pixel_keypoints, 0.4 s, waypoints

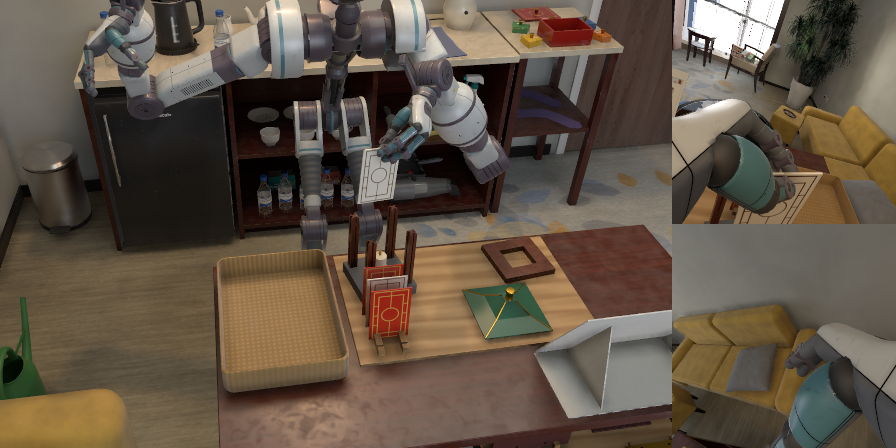R -566 -382 1735, 44 88 -19, -90 43 -10, 119, tips 21 -14 152, 30 130 154, 6 130 155. L 116 -176 1623, -74 67 8, -40 -53 75, 0, tips 21 -50 153, 33 -68 154, 9 -68 154. Base. Camera 2015, 1 -79 -61

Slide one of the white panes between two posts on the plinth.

R264221500306262500256294500t500500500 L582348511544394511548400511t503476490i497511495m499510495 B500500500
